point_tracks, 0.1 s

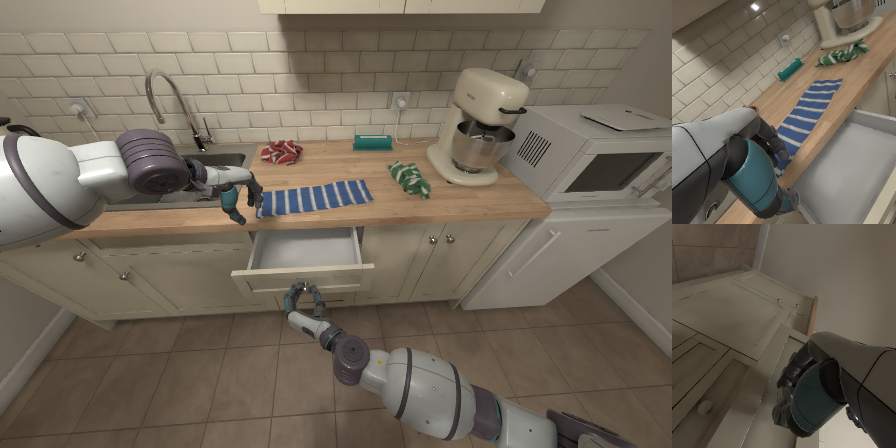R -94 212 715, -6 -59 80, -100 4 -5, 22, tips 21 37 153, 30 80 154, 6 78 154. L -239 -37 609, 3 65 76, -34 73 -60, 44, tips 22 -26 153, 30 -90 155, 6 -90 154. Base. Head -5 45. Camera 1449, 0 -71 -71
0: (303.5, 325.7, 0.618)
1: (311.9, 289.2, 0.715)
2: (298.8, 290.0, 0.714)
3: (0.021, 0.037, 0.153)
4: (0.030, 0.080, 0.154)
5: (0.006, 0.078, 0.154)
10: (229.7, 173.2, 0.518)
11: (240.1, 217.6, 0.590)
12: (253.6, 201.4, 0.628)
13: (0.022, -0.026, 0.153)
14: (0.030, -0.090, 0.155)
15: (0.006, -0.090, 0.154)
base: (0.000, 0.000, 0.000)
head: (-0.086, 0.785)

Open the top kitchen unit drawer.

0: (303.3, 330.8, 0.608)
1: (309.4, 293.2, 0.705)
2: (300.8, 293.7, 0.703)
3: (0.024, 0.064, 0.144)
4: (0.029, 0.062, 0.148)
5: (0.006, 0.069, 0.151)
10: (229.8, 173.5, 0.518)
11: (240.2, 217.8, 0.590)
12: (253.7, 201.6, 0.628)
14: (0.030, -0.091, 0.155)
15: (0.005, -0.090, 0.154)
